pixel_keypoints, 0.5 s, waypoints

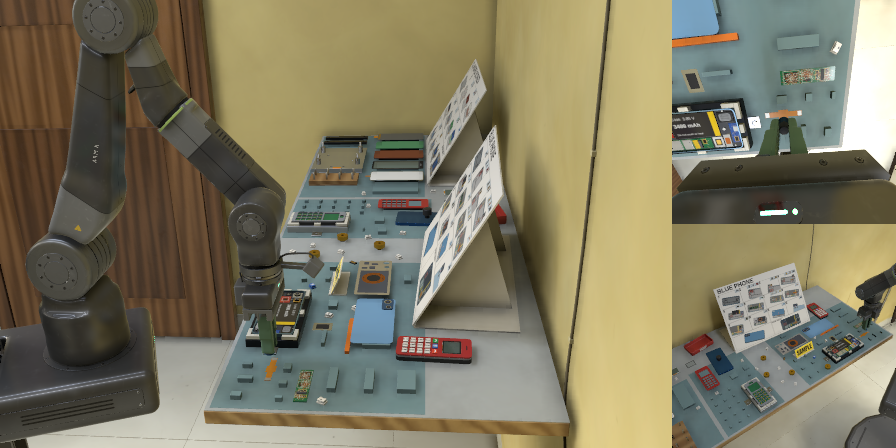R -111 197 1222, 5 92 39, -11 39 -91, 12. Base. Camera 712, -4 -92 -39

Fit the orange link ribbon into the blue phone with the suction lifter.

R427600510435690505433699514 B500500500
